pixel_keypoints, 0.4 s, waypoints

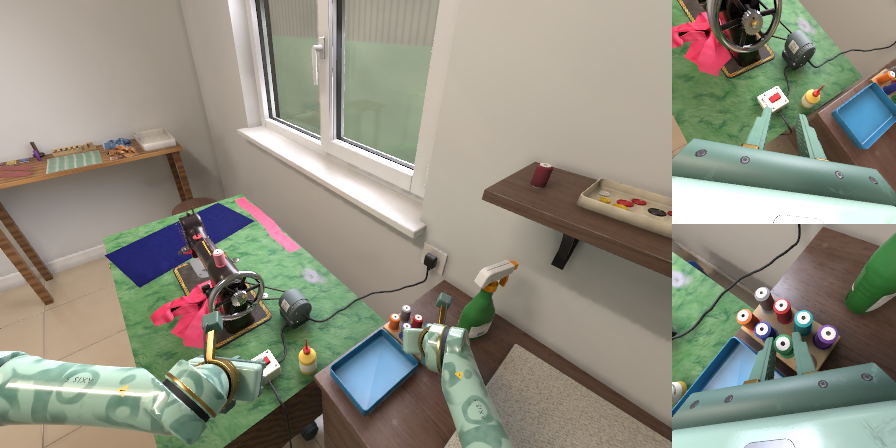R 198 266 715, 4 25 97, 100 5 -5, 24. L -164 260 561, 7 24 97, 99 6 -8, 34. Base. Head 18 34. Camera 1476, 0 -83 -56

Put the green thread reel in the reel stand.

R596676501570665502594667500 L383732500 B500500500 E500501
